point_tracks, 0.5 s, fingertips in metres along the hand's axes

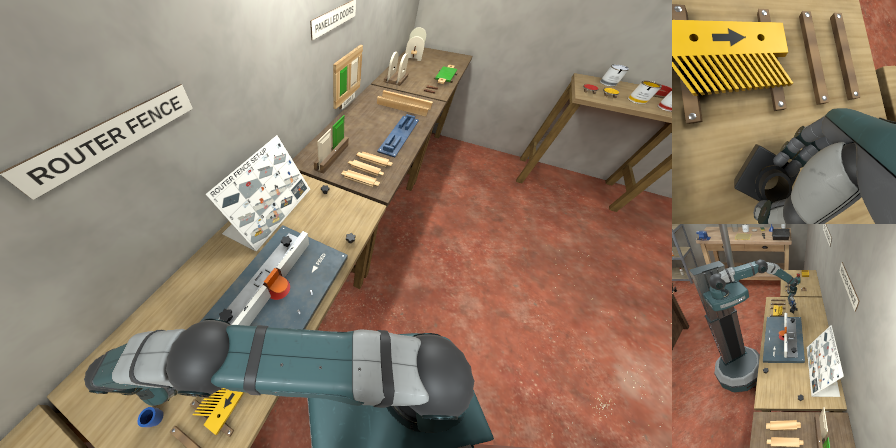R -468 429 757, -10 4 99, 13 99 -2, 39, tips 15 20 124, 21 73 125, 4 73 125. Base. Camera 925, 0 -62 -78
0: (147.3, 398.0, 0.637)
1: (171.6, 361.7, 0.757)
2: (174.0, 382.2, 0.756)
3 thumb: (0.015, 0.020, 0.124)
4 index: (0.021, 0.073, 0.125)
5 middle: (0.004, 0.073, 0.125)
base: (0.000, 0.000, 0.000)

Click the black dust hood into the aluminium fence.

0: (148.9, 397.3, 0.642)
1: (173.2, 364.6, 0.762)
2: (174.8, 378.3, 0.761)
3 thumb: (0.016, 0.031, 0.122)
4 index: (0.021, 0.065, 0.124)
5 middle: (0.004, 0.068, 0.125)
